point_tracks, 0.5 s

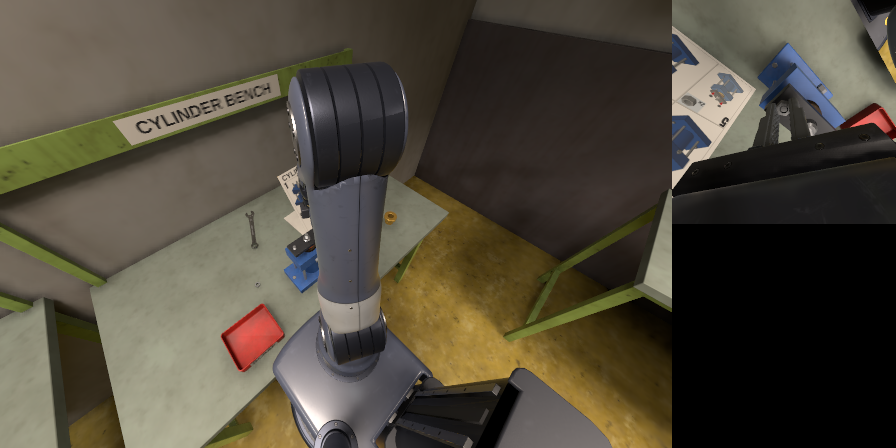R -56 15 715, 0 62 78, 24 76 -60, 16. Base. Camera 780, 0 -62 -78
0: (315.1, 201.4, 0.621)
1: (316.5, 223.3, 0.726)
2: (318.6, 232.0, 0.704)
base: (0.000, 0.000, 0.000)

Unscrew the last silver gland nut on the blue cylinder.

0: (315.2, 201.1, 0.621)
1: (314.7, 226.9, 0.716)
2: (320.7, 228.0, 0.713)
